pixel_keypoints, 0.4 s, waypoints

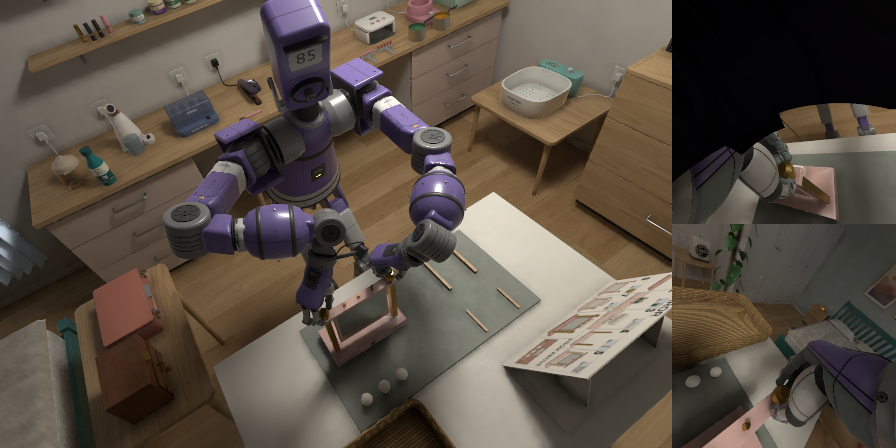R -29 209 942, 15 64 75, -53 69 -48, 25, tips 15 26 124, 24 66 126, 6 66 125, -11 43 56. L 135 122 984, 16 64 75, 89 25 -39, 24, tips 15 -28 124, 24 -66 125, 7 -68 125, -10 -43 55. Base. Camera 1087, -15 -64 -75

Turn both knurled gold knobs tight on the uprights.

R477591500489616506485646495t500498500i500503500m500503500r500499505 L551529500564572506543574495t500503500i500499500m500499500r500501502 B500500500
